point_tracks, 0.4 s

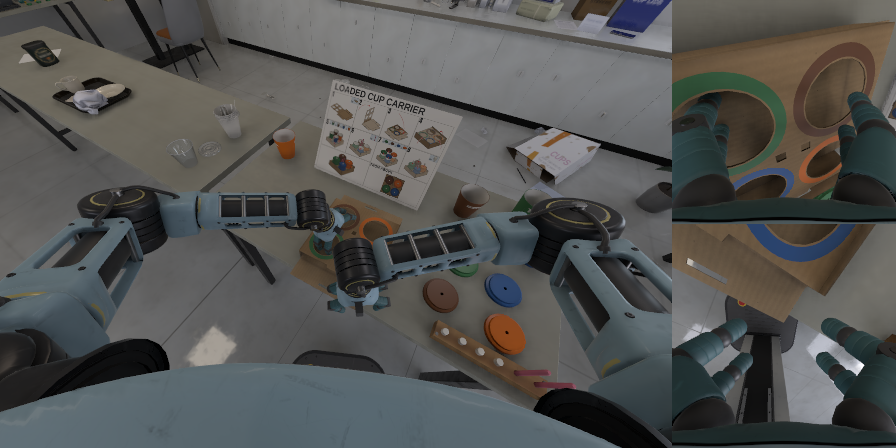R 53 183 548, 10 54 84, 99 -9 -6, 64, tips 19 -40 124, 19 40 124, -19 40 124, -19 -40 123. L 1 25 690, 24 25 94, 55 -83 8, 112, tips 19 66 131, 19 -66 131, -19 -66 131, -19 66 131. Base. Head 6 56. Camera 631, 0 -55 -83
0: (356.1, 284.0, 0.447)
1: (339.8, 300.9, 0.551)
2: (375.0, 298.5, 0.545)
3: (0.019, -0.040, 0.124)
4: (0.019, 0.040, 0.124)
5: (-0.019, 0.040, 0.124)
6: (-0.019, -0.040, 0.123)
10: (324.2, 221.1, 0.578)
11: (347.4, 213.2, 0.696)
12: (323.3, 249.9, 0.685)
13: (0.019, 0.066, 0.131)
14: (0.019, -0.066, 0.131)
15: (-0.019, -0.066, 0.131)
16: (-0.019, 0.066, 0.131)
base: (0.000, 0.000, 0.000)
head: (0.100, 0.980)

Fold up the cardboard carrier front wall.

0: (330.0, 281.4, 0.462)
1: (317.7, 296.3, 0.567)
2: (350.6, 305.6, 0.548)
10: (328.2, 216.1, 0.590)
11: (343.9, 212.7, 0.719)
12: (323.7, 249.7, 0.685)
14: (0.019, -0.066, 0.132)
15: (-0.019, -0.066, 0.132)
